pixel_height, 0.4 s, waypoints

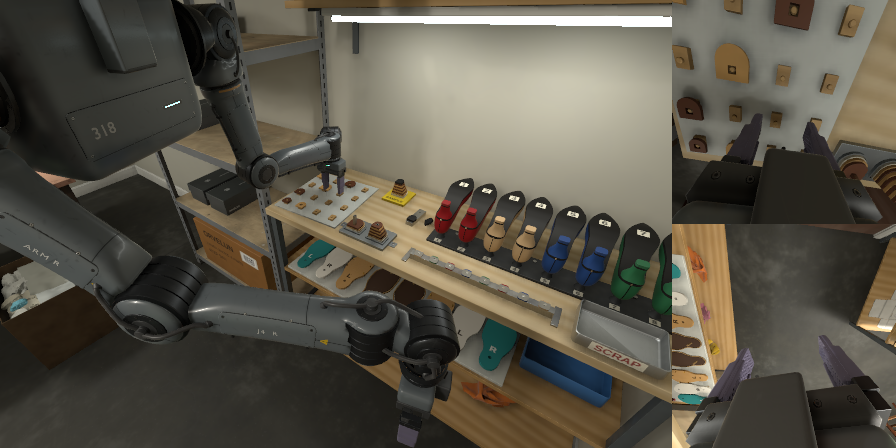R 110 583 262, 0 100 0, -36 0 -93, 94. L -34 626 1102, 0 100 0, 81 0 -58, 60. Base. Camera 699, -2 59 81, 100 4 0

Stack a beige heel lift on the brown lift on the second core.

R412405115 L324180059501498500500 B500500500
